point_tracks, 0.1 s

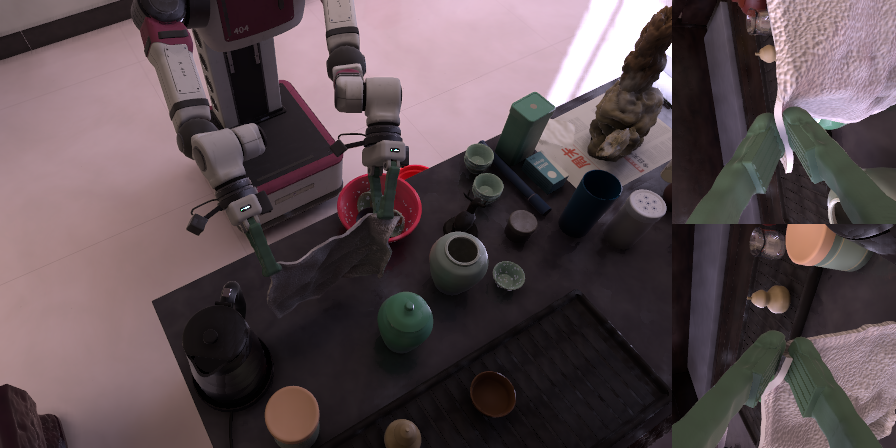R -110 73 869, 42 91 5, -26 7 96, 2. L 84 -20 926, -1 100 -5, -37 5 93, 2. Camera 1021, 0 -54 -84
0: (238.3, 201.2, 0.863)
1: (270.2, 266.6, 0.858)
2: (268.4, 266.4, 0.879)
10: (382.2, 144.9, 0.932)
11: (379.4, 212.2, 0.936)
12: (384.9, 211.4, 0.916)

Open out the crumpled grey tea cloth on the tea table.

0: (238.3, 201.2, 0.863)
1: (270.1, 266.5, 0.859)
2: (268.4, 266.4, 0.879)
10: (382.1, 144.9, 0.932)
11: (379.6, 212.1, 0.935)
12: (384.7, 211.4, 0.917)
